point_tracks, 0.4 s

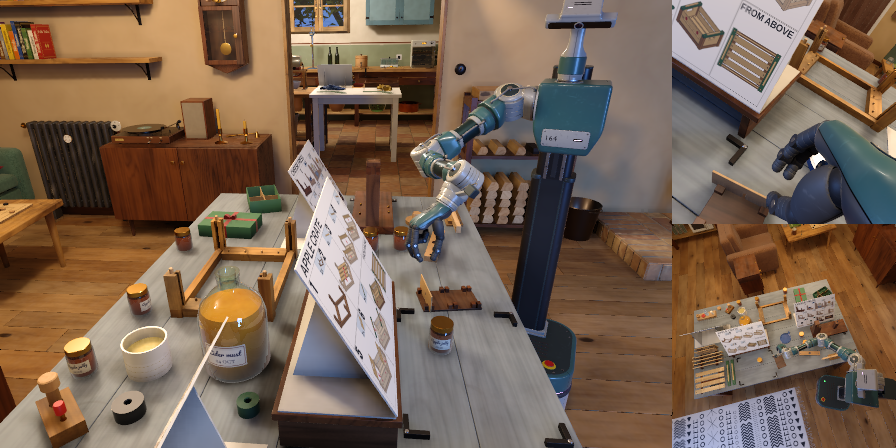R 231 82 1145, 3 99 15, -100 4 -5, 20, tips 15 30 124, 24 64 125, 6 64 125, -10 40 66, -21 39 59. Base. Camera 656, -1 -92 -40
0: (425.1, 208.4, 1.127)
1: (432.9, 254.6, 1.146)
2: (417.6, 255.3, 1.144)
3: (0.015, 0.030, 0.124)
4: (0.024, 0.064, 0.125)
5: (0.006, 0.064, 0.125)
6: (-0.010, 0.040, 0.066)
7: (-0.021, 0.039, 0.059)
base: (0.000, 0.000, 0.000)

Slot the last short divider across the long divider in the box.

0: (423.7, 217.5, 1.135)
1: (431.3, 263.3, 1.153)
2: (416.0, 263.9, 1.152)
3: (0.015, 0.029, 0.124)
4: (0.023, 0.064, 0.125)
